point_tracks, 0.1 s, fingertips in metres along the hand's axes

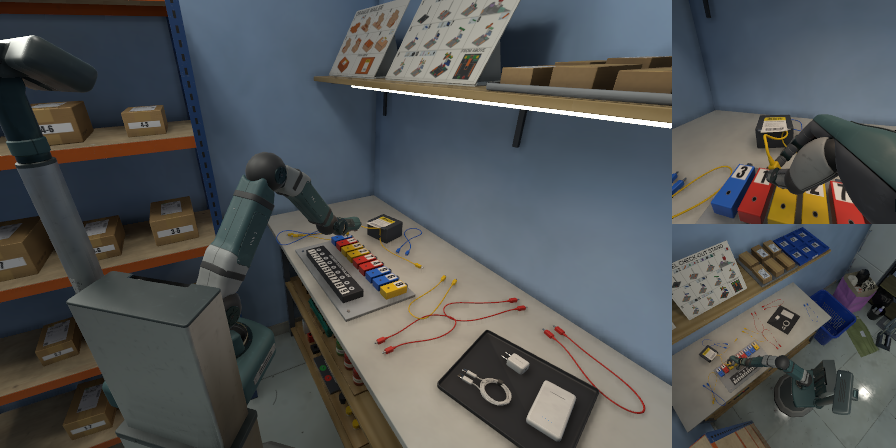R 47 25 1334, -12 35 93, 94 -28 22, 2, tips 17 34 125, 16 56 125, 7 45 63. Base. Camera 742, -3 -89 -45
0: (351.5, 218.7, 1.223)
1: (344.2, 230.1, 1.332)
2: (349.2, 228.6, 1.337)
3 thumb: (0.017, 0.034, 0.125)
4 index: (0.016, 0.056, 0.125)
5 middle: (0.007, 0.045, 0.063)
base: (0.000, 0.000, 0.000)

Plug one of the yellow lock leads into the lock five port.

0: (352.1, 223.2, 1.229)
1: (344.6, 233.4, 1.339)
2: (349.2, 232.2, 1.343)
3 thumb: (0.019, 0.050, 0.120)
4 index: (0.019, 0.040, 0.118)
5 middle: (0.007, 0.045, 0.062)
